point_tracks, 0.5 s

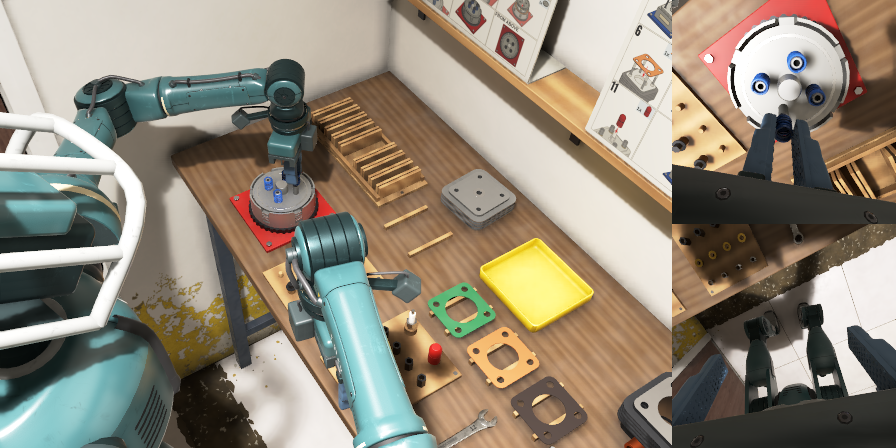R -5 160 870, 0 66 75, 32 71 -63, 110. L -78 -94 1332, 2 65 76, 25 -74 62, 16. Base. Camera 1047, 0 -66 -75
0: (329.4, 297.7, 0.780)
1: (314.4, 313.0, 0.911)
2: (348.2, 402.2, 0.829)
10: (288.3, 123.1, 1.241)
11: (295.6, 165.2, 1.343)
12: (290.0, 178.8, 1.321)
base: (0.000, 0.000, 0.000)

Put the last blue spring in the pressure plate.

0: (329.3, 297.3, 0.780)
1: (314.2, 312.7, 0.911)
2: (348.0, 401.9, 0.829)
10: (288.2, 126.3, 1.246)
11: (294.3, 171.0, 1.344)
12: (291.1, 178.6, 1.331)
